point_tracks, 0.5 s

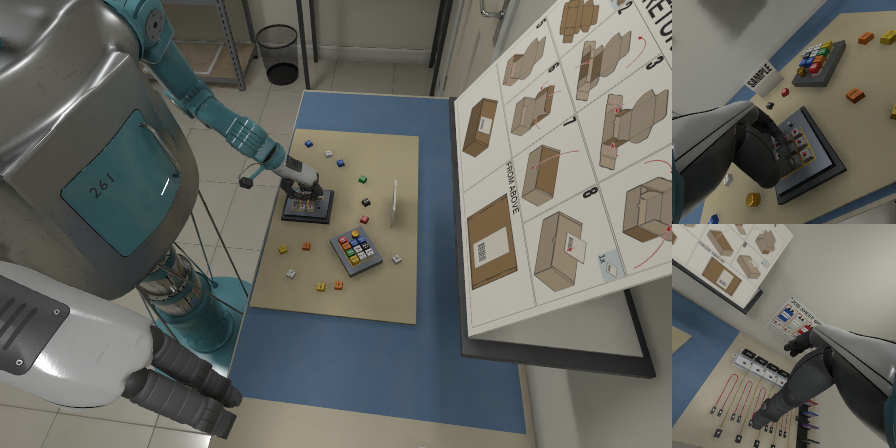R -131 108 282, 3 56 83, 95 25 -20, 96, tips 15 -12 123, 21 106 124, 4 106 125. L -79 -62 995, 3 56 83, -100 0 4, 0, tips 18 -40 104, 19 -54 106, 6 -43 68. Base. Camera 818, -3 -56 -83
0: (40.1, 312.1, 0.182)
1: (82.1, 350.1, 0.293)
2: (222.3, 403.6, 0.270)
3: (0.015, -0.012, 0.123)
4: (0.021, 0.106, 0.124)
5: (0.004, 0.106, 0.125)
10: (298.3, 165.5, 0.896)
11: (299.5, 198.2, 0.995)
12: (307.4, 198.2, 0.994)
13: (0.018, -0.040, 0.104)
14: (0.019, -0.054, 0.106)
15: (0.006, -0.043, 0.068)
base: (0.000, 0.000, 0.000)

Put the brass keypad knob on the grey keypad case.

0: (37.6, 311.2, 0.182)
1: (80.7, 349.7, 0.293)
2: (220.9, 403.1, 0.269)
10: (295.0, 141.7, 0.921)
11: (292.6, 174.7, 1.023)
12: (308.2, 176.9, 1.017)
13: (0.016, -0.021, 0.106)
14: (0.017, -0.072, 0.108)
15: (0.006, -0.043, 0.074)
